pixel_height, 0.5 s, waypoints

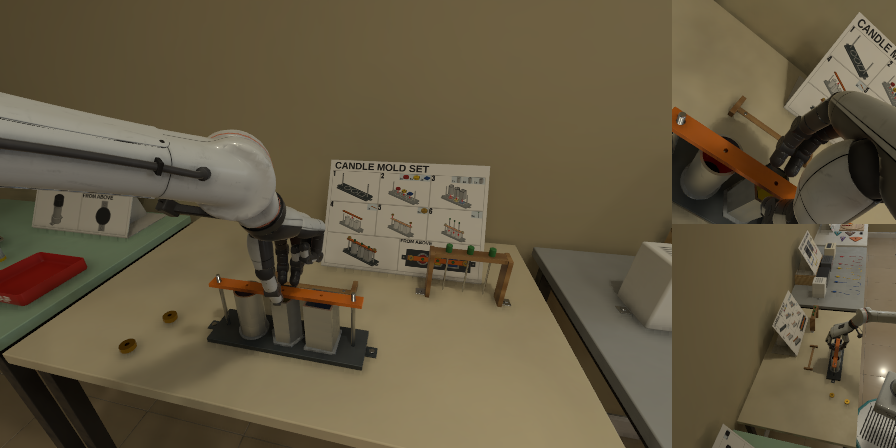R -107 358 470, 0 100 0, 22 0 98, 36, tips 21 37 176, 34 95 178, 9 94 178, -15 61 84, -31 58 75. Base. Camera 495, -1 44 90, 100 2 0

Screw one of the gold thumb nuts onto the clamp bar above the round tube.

R271269167500500500520t500491500i500510500m500511500r501496509l501498509 B500500500
